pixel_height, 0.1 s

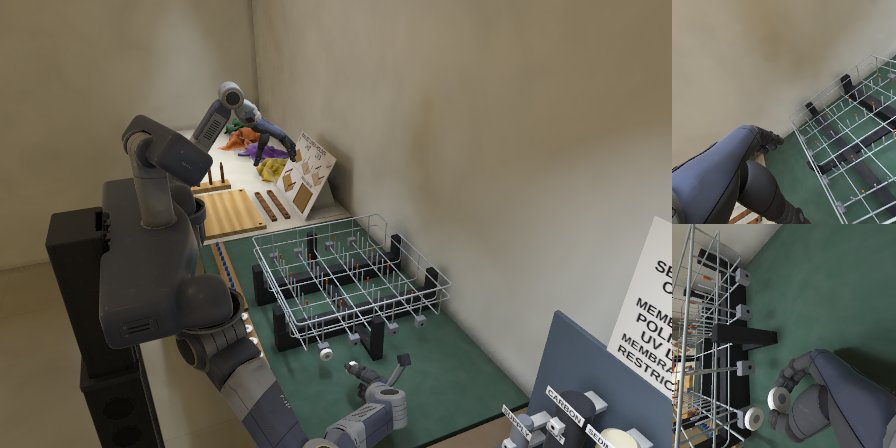R 50 911 901, -67 13 73, 58 70 41, 28, tips 15 24 124, 24 67 125, 6 67 125, -10 43 56, -22 42 50. L -188 539 1407, 0 100 0, -92 0 -39, 96, tips 15 12 123, 21 -106 124, 4 -106 125, -13 -107 122, -28 -104 102. Base. Camera 986, 0 48 88, 100 0 0

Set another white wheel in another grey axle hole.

R361363073495522521485t501514497i499493498m500493498r500500500l501499501 L274159447500500500500
